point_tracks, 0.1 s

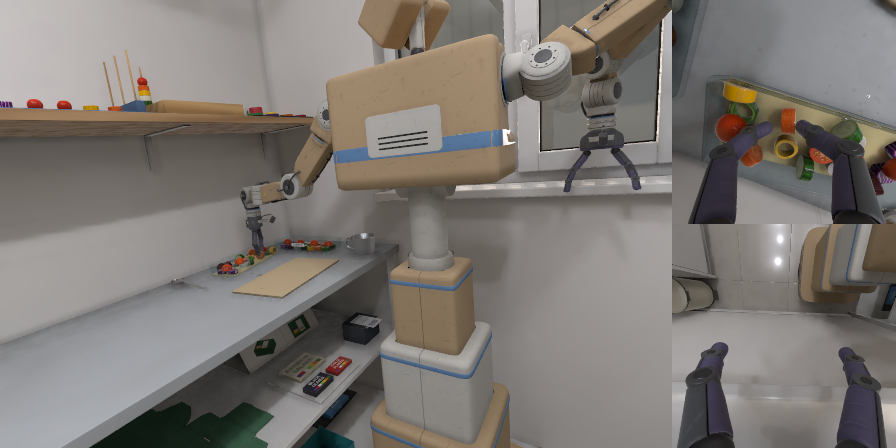R 700 -101 941, 11 98 18, -81 -1 59, 126, tips 0 -74 146, 0 74 147. L -317 110 1478, 11 98 18, -4 19 -98, 26, tips 0 22 146, 0 -21 147. Base. Camera 381, -12 -98 -18
0: (600.1, 138.7, 0.920)
1: (635.2, 183.4, 0.898)
2: (566.3, 186.2, 0.984)
3: (0.000, -0.074, 0.146)
4: (0.000, 0.074, 0.147)
10: (254.1, 221.3, 1.456)
11: (257.2, 250.9, 1.455)
12: (260.0, 248.1, 1.500)
13: (0.000, 0.022, 0.146)
14: (0.000, -0.021, 0.147)
base: (0.000, 0.000, 0.000)

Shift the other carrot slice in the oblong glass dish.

10: (254.8, 219.5, 1.466)
11: (257.9, 249.0, 1.465)
12: (260.6, 246.2, 1.510)
